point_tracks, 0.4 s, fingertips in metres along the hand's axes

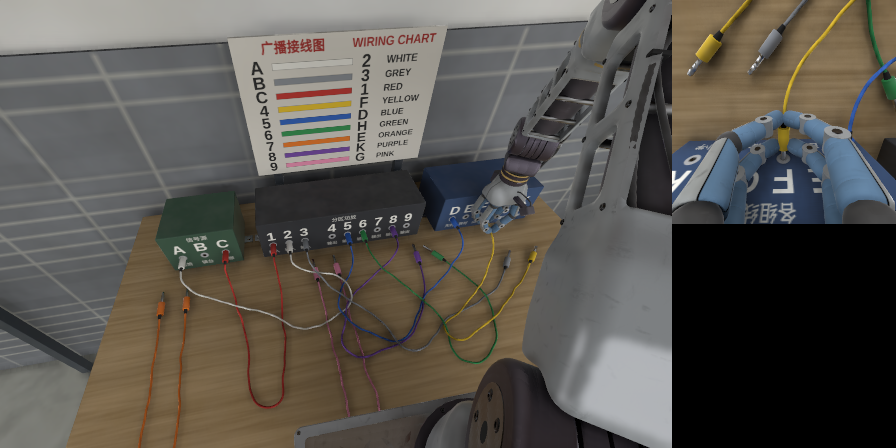R 399 -2 803, -1 68 74, -98 14 -14, 0, tips 19 -7 147, 18 6 146, -18 11 146, -18 -13 147. Base. Head -10 47. Camera 637, 0 -69 -73
0: (505.9, 187.5, 0.714)
1: (490.2, 221.8, 0.804)
2: (483.3, 222.9, 0.801)
3 thumb: (0.019, -0.007, 0.147)
4 index: (0.018, 0.006, 0.146)
5 middle: (-0.018, 0.011, 0.146)
6 ring: (-0.018, -0.013, 0.147)
base: (0.000, 0.000, 0.000)
head: (-0.171, 0.816)

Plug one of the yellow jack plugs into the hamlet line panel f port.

0: (505.8, 187.3, 0.715)
1: (492.9, 221.0, 0.806)
2: (480.4, 223.0, 0.801)
3 thumb: (0.018, -0.018, 0.146)
4 index: (0.018, 0.018, 0.147)
5 middle: (-0.018, 0.018, 0.147)
6 ring: (-0.018, -0.018, 0.146)
